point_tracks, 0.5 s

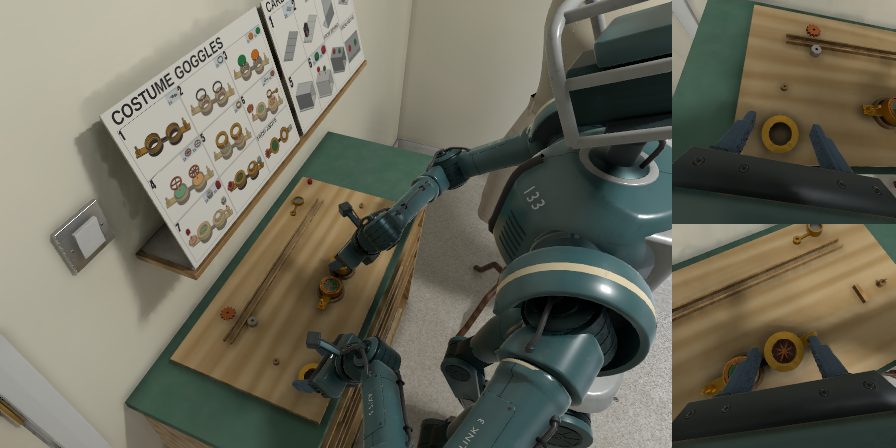R 18 75 1104, -36 28 89, 61 -65 45, 67. L -49 285 910, -56 30 77, 51 -61 61, 75. Base. Camera 911, 0 -70 -71
0: (363.2, 241.9, 0.998)
1: (331.2, 266.5, 1.084)
2: (353.2, 241.9, 1.124)
10: (345.1, 362.8, 0.818)
11: (322.8, 347.9, 0.939)
12: (296.8, 386.4, 0.882)
base: (0.000, 0.000, 0.000)

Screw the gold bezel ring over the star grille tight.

0: (355.7, 230.6, 0.999)
1: (336.2, 268.0, 1.079)
2: (348.2, 238.1, 1.124)
10: (345.1, 362.7, 0.818)
11: (322.9, 347.9, 0.939)
12: (296.8, 386.3, 0.881)
